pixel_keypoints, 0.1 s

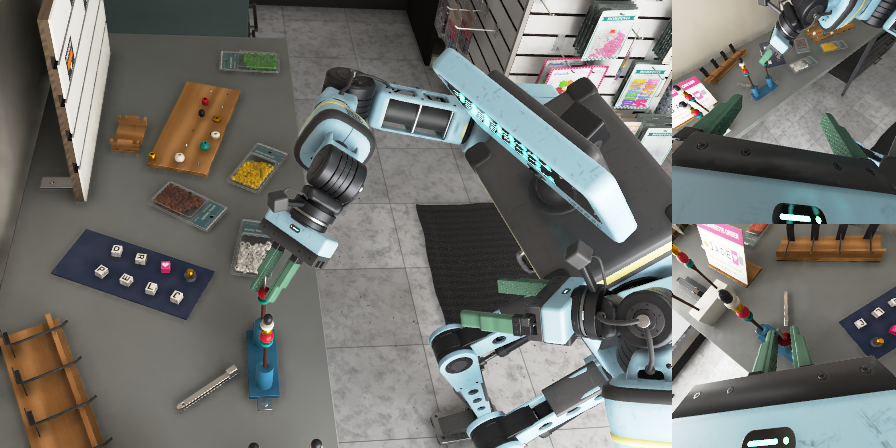R -108 100 1113, -53 85 8, -77 -52 38, 19. L 209 105 985, -81 -3 59, 57 -29 77, 110. Base. Camera 1832, 11 -68 -72

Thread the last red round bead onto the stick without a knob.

R470498501440610499418584503 L739627500 B500500500
